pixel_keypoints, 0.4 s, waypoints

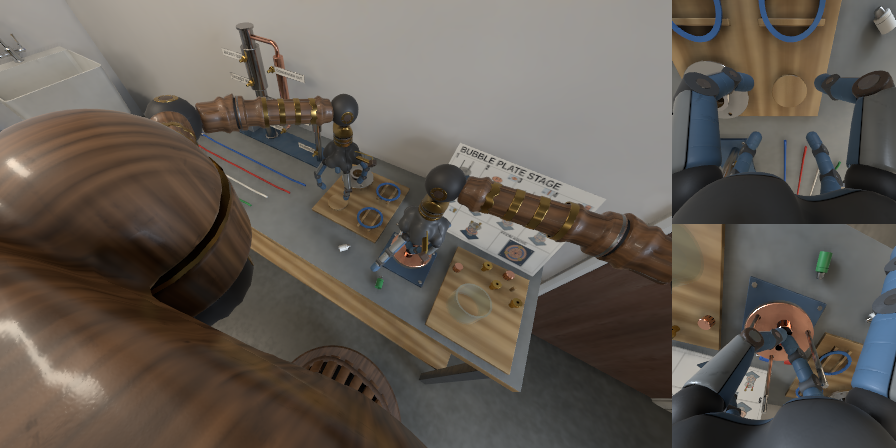R 236 73 761, 0 57 82, -52 -70 49, 0, tips 0 -7 179, 146 0 158, 0 8 179, -145 0 158. L 21 -155 911, 0 57 82, 21 80 -56, 117, tips 0 68 179, 68 0 179, 0 -68 179, -68 0 179. Camera 1610, 0 -57 -82

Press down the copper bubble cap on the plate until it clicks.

R584504513575539511571533511t500505497i488500510m500491495r512500509 L505399499509459496501417503t500500500i500500500m500500500r500500500
